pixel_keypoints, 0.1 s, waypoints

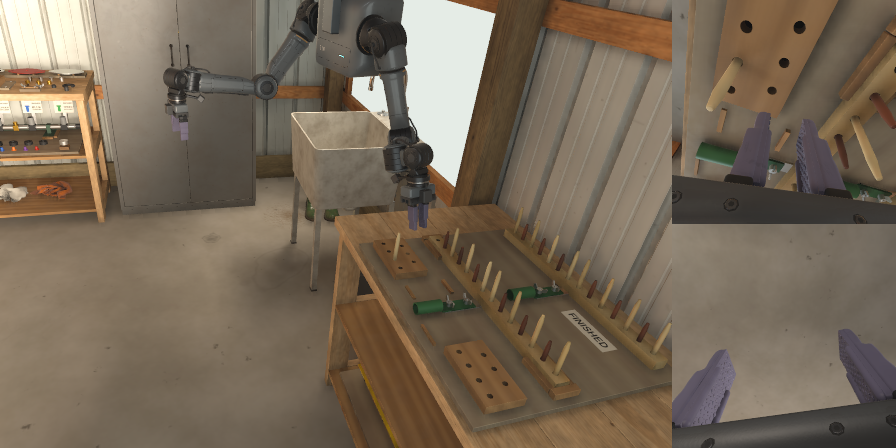R -609 -357 1892, -9 86 51, 54 47 -70, 94. L 248 2 1463, 5 95 30, 87 -19 46, 26. Base. Camera 870, 9 -86 -50

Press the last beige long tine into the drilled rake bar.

R342317500 L564443480570500481558504481 B500500500
